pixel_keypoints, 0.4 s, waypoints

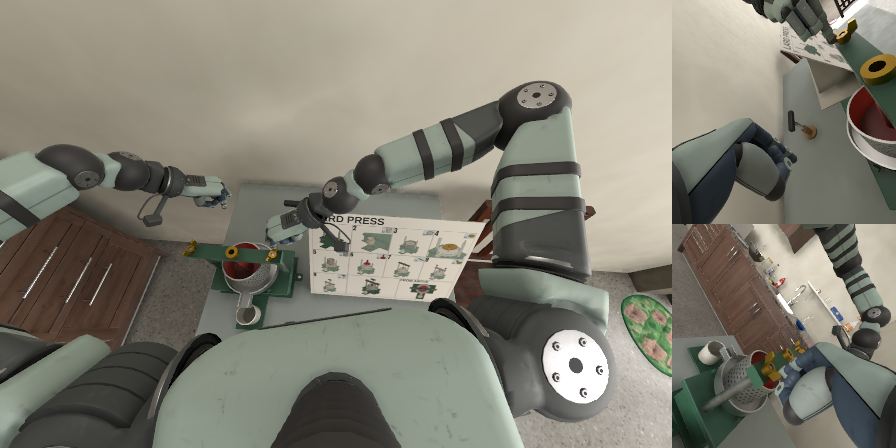R -130 49 524, -30 47 83, -92 9 -38, 0, tips 17 37 67, 13 54 108, 5 37 63, -8 34 55. L -294 -47 583, 0 43 90, -90 38 -18, 0, tips 18 -37 68, 14 -41 105, 5 -36 63, -8 -34 56. Base. Head -8 64. Camera 737, 1 -43 -90

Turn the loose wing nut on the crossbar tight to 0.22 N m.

R451495496449531496440533496t500500500i504470489m500500500r500500500 L362430494384475495392470495t500500500i500501500m500500499r500500500 B500500500 E500500
